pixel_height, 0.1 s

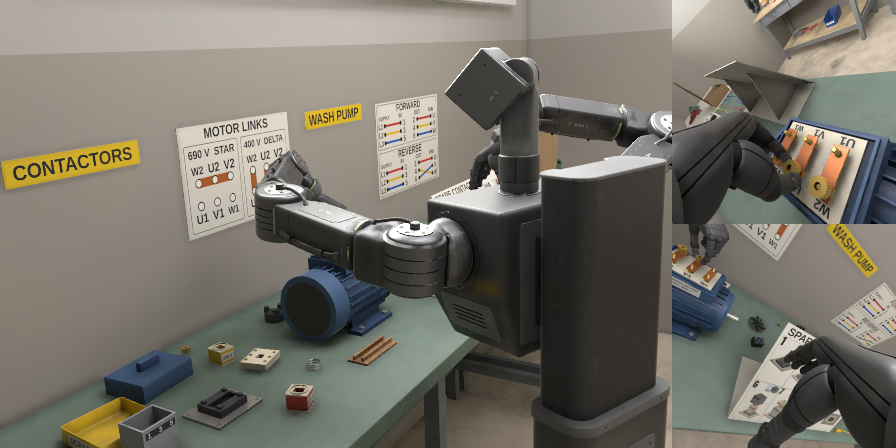R 327 297 1490, 0 100 0, -55 0 84, 81, tips 13 -10 103, 18 89 104, 3 90 105, -11 90 102, -24 88 86. L -27 398 1511, 1 100 1, -90 1 -44, 5, tips 13 -27 104, 13 -51 105, 6 -38 53, -8 -35 47, -18 -35 43. Base. Camera 599, -2 23 97, 100 7 0

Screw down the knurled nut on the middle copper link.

R488187302500500500500 L335237201500498500495t501497499i501502499m500500500r500500500l500500500 B500500500
